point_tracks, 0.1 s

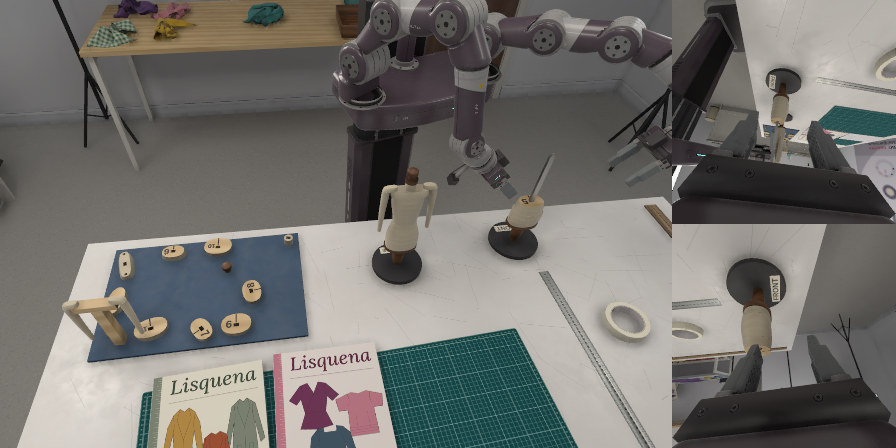R 450 -106 1166, 64 38 67, -28 -69 67, 63. L 739 -137 1119, -67 56 48, 13 73 -68, 69. Base. Camera 975, 1 -68 -73
0: (484.2, 162.3, 1.086)
1: (511.2, 193.5, 1.138)
2: (494.5, 173.9, 1.194)
10: (670.0, 139.5, 1.062)
11: (631.6, 181.4, 1.089)
12: (611.9, 159.3, 1.149)
base: (0.000, 0.000, 0.000)

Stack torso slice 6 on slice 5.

0: (470.5, 159.5, 1.134)
1: (495.4, 184.8, 1.201)
2: (474.9, 167.9, 1.251)
10: (669.9, 139.6, 1.062)
11: (631.5, 181.5, 1.090)
12: (611.8, 159.4, 1.150)
